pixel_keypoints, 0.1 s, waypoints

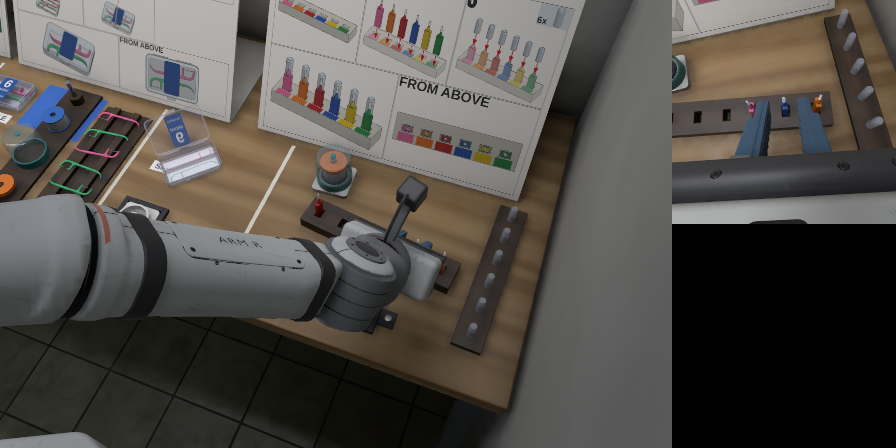R 95 26 757, 38 -13 92, 87 40 -30, 24. Base. Camera 741, -3 -54 -84

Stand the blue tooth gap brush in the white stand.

R544556534557520529588542529 B500500500
